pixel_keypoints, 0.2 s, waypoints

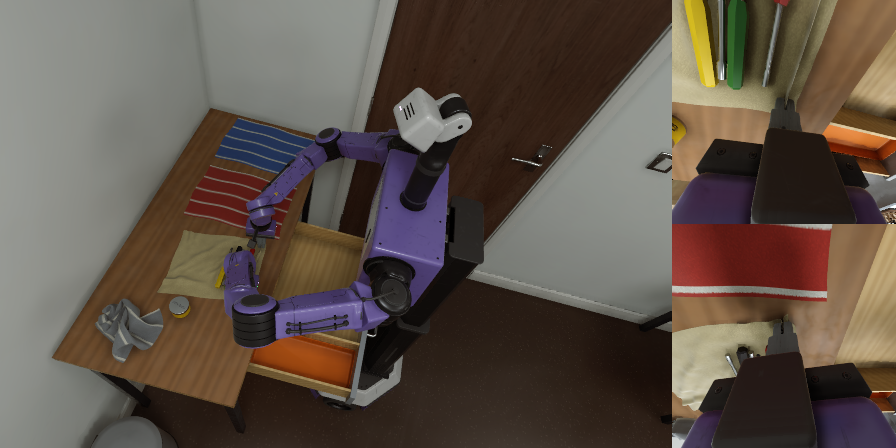R -264 68 1412, -14 56 82, 99 11 10, 2. L -298 234 1293, -14 56 82, 98 18 4, 2. Base. Camera 1365, 14 -56 -82

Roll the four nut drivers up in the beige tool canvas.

R429501500428528500431528499 L410582500413608499409606500 B500500500
